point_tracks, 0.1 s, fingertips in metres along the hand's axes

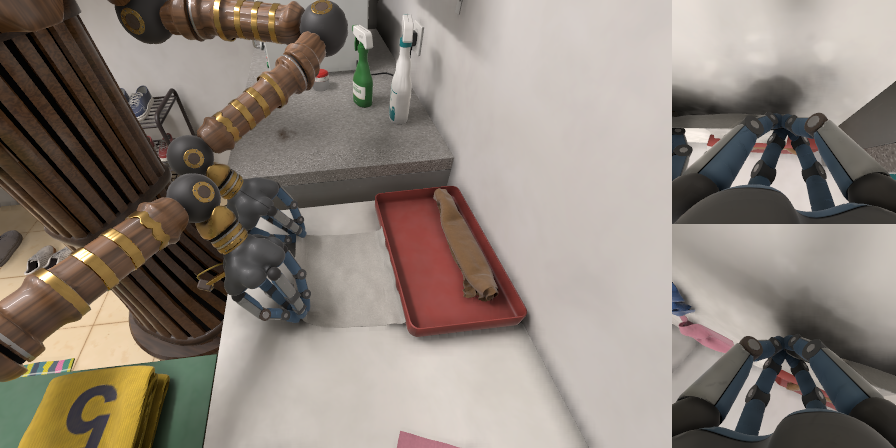R -79 171 613, 55 76 35, 59 -65 48, 5, tips 0 -10 180, 10 0 182, -2 15 180, -8 2 180. L -99 21 754, 63 53 57, -58 -16 80, 0, tips 0 6 178, 9 -4 180, -6 -9 183, -14 2 181. Base. Camera 1419, -5 -68 -74
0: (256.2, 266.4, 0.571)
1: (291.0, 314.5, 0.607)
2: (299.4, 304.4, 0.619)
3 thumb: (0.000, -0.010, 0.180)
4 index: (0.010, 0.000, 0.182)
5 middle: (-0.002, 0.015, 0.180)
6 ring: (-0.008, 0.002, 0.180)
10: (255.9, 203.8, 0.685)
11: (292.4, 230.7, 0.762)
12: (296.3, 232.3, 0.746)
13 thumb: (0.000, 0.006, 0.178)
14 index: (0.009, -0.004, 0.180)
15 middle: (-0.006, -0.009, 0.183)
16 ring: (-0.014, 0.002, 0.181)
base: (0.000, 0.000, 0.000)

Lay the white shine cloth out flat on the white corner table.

0: (251.8, 267.5, 0.572)
1: (287.7, 314.4, 0.609)
2: (294.3, 306.5, 0.618)
3 thumb: (0.000, 0.013, 0.165)
4 index: (-0.025, 0.000, 0.157)
5 middle: (0.000, -0.018, 0.158)
6 ring: (0.023, 0.000, 0.156)
10: (252.7, 204.5, 0.686)
11: (289.4, 231.3, 0.763)
12: (293.3, 232.9, 0.747)
13 thumb: (0.000, -0.013, 0.165)
14 index: (-0.024, 0.000, 0.156)
15 middle: (0.000, 0.029, 0.158)
16 ring: (0.021, 0.000, 0.157)
